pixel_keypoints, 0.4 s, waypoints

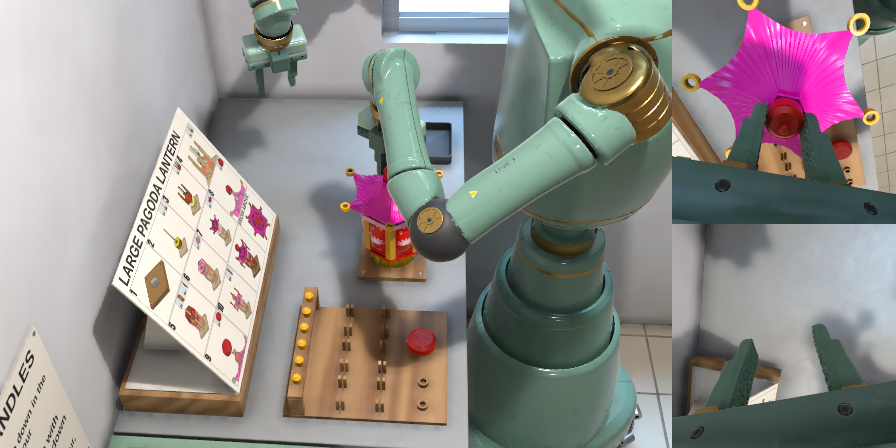R -114 -272 1655, -3 51 86, 95 -24 17, 50. L 99 -93 1528, 5 71 70, 79 40 -46, 30. Base. Camera 1220, -5 -71 -70

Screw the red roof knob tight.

R438222500 L554341501565428501544415500 B500500500
